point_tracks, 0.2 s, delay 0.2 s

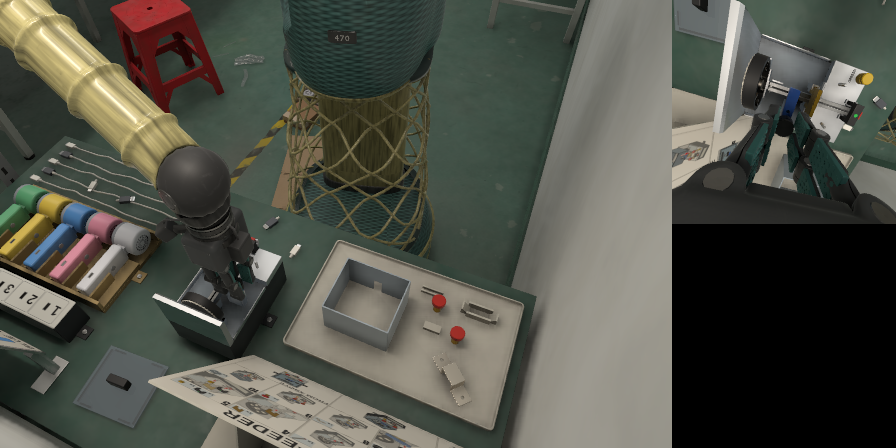R -164 88 786, 4 61 79, 39 -74 55, 21. Base. Camera 815, -4 -61 -79
0: (214.8, 234.1, 0.691)
1: (225.8, 288.9, 0.775)
2: (238.9, 268.1, 0.797)
base: (0.000, 0.000, 0.000)

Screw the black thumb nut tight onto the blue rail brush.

0: (215.4, 234.3, 0.691)
1: (227.6, 286.7, 0.777)
2: (237.9, 270.9, 0.794)
